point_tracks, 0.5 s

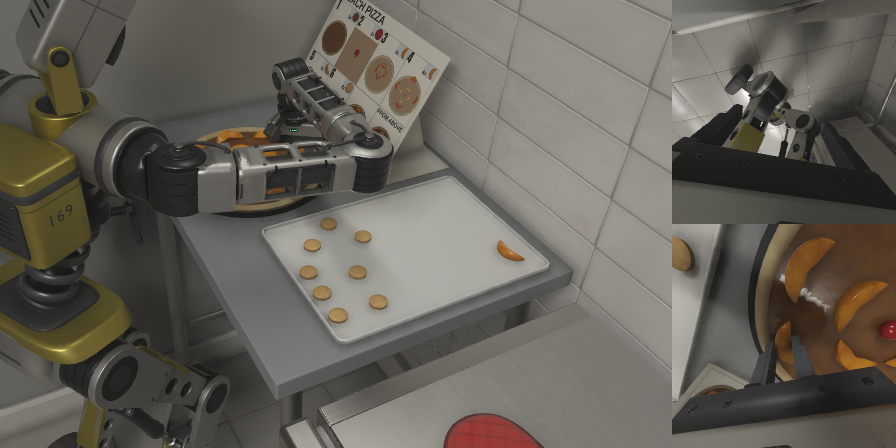R -68 -110 1489, 7 81 59, -96 -11 27, 22. L -495 41 1601, 13 87 47, 99 -14 0, 110. Base. Camera 1722, 4 -79 -62
0: (295.8, 117.2, 1.419)
1: (311.6, 170.2, 1.483)
2: (292.4, 168.4, 1.495)
10: (95.7, 192.9, 1.545)
11: (140.0, 237.2, 1.601)
12: (81.9, 245.5, 1.602)
base: (0.000, 0.000, 0.000)

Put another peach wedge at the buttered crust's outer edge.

0: (295.7, 117.2, 1.419)
1: (315.0, 170.6, 1.481)
2: (288.9, 168.1, 1.497)
10: (95.6, 192.9, 1.545)
11: (140.0, 237.3, 1.601)
12: (81.9, 245.6, 1.602)
